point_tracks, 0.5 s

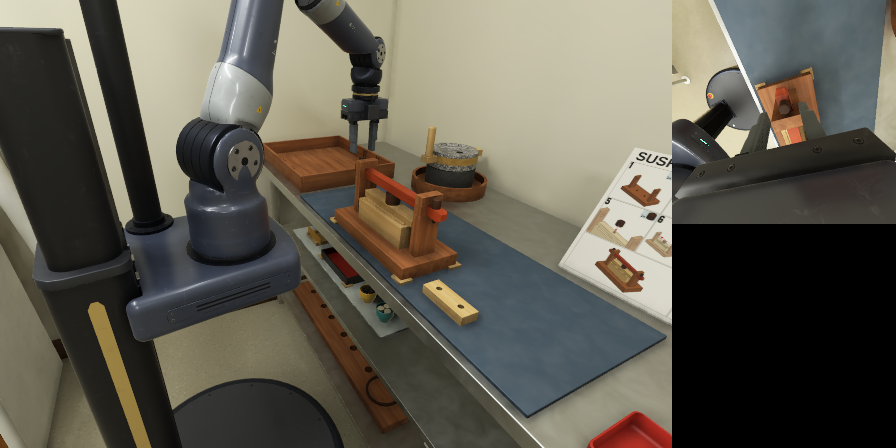R 70 -201 969, -2 89 45, 90 -18 40, 43. Base. Camera 471, 2 -89 -46
0: (364.2, 98.0, 0.915)
1: (351.1, 147.2, 0.956)
2: (372.0, 144.8, 0.981)
base: (0.000, 0.000, 0.000)

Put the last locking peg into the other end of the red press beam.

0: (354.7, 63.4, 0.867)
1: (336.3, 117.2, 0.903)
2: (368.3, 114.7, 0.939)
